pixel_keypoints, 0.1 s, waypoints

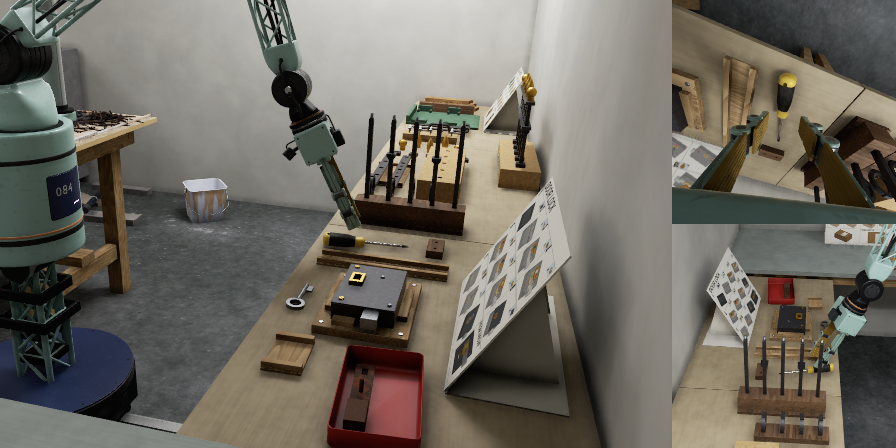R 37 -22 1534, 41 87 26, 1 -29 96, 60. Base. Camera 1362, 4 -93 -35

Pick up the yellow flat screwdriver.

R480441505514500500514486500 B499500500
